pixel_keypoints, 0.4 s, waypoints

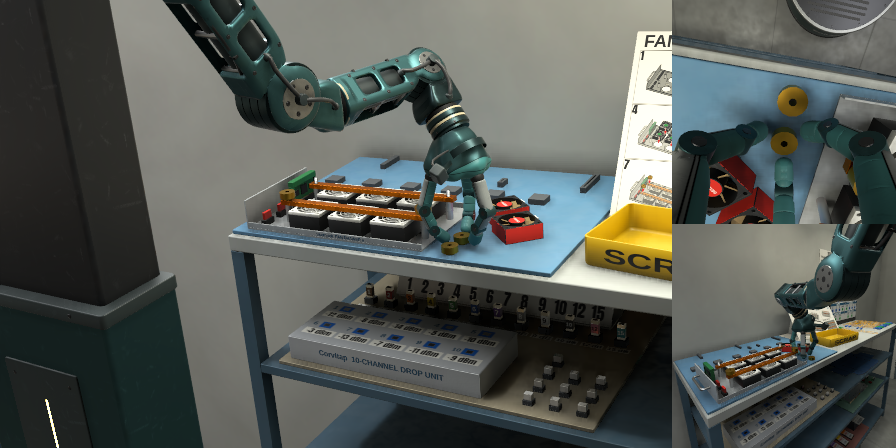R 189 11 1454, 10 93 34, -60 -21 77, 35, tips 0 -26 153, 23 13 152, -22 13 152. Base. Camera 1444, -11 -93 -35

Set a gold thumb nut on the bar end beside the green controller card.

R619396500635515503613505498t500506500i496498500m503498500 B500500500
